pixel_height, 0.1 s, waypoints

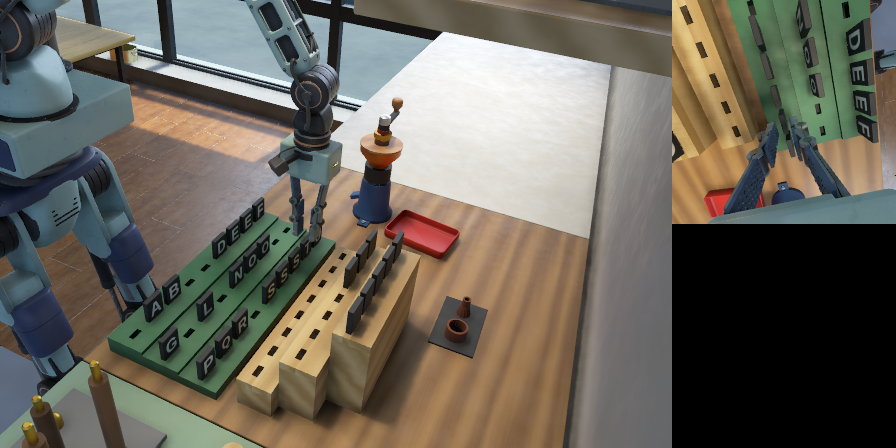R -10 626 860, -1 100 0, -91 -1 42, 22. Base. Camera 714, 4 58 81, 100 -7 0

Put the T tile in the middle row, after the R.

R305238059501500499500
